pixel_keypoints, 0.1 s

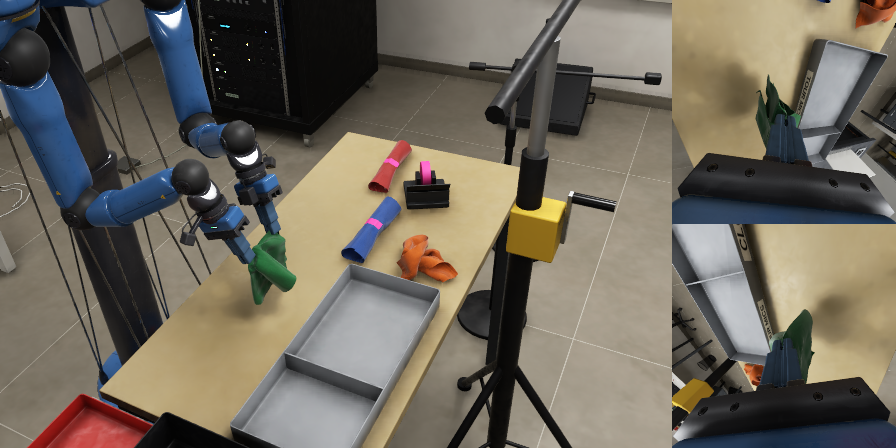R -197 70 1521, 45 74 49, -80 8 60, 2. L -147 9 1598, 31 90 31, 80 -7 -60, 3. Base. Camera 1165, -6 -80 -60

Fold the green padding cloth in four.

R391488491427548488418550491 L428435492451506491445507489 B500500500
